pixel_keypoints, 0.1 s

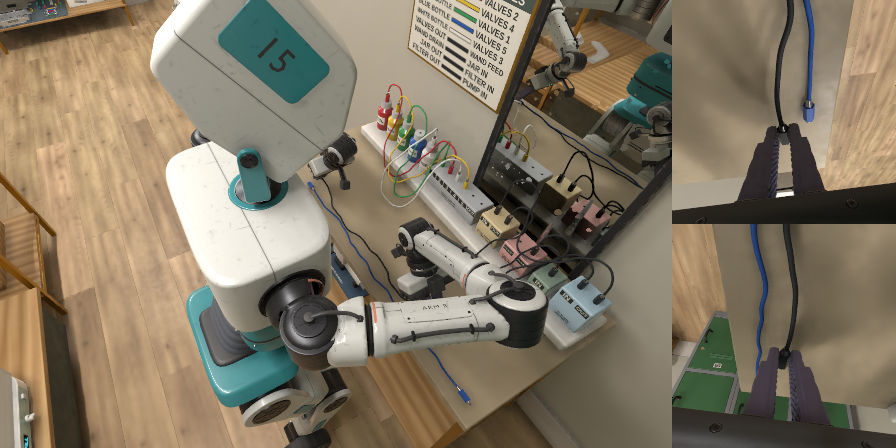R 250 254 949, 28 90 33, 87 -39 30, 13. L -51 -162 1281, -27 14 95, -86 40 -30, 13. Base. Camera 942, -1 -63 -78

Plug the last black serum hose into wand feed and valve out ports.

R598581465602645481609640475 L495393464485417469490412466 B500500500
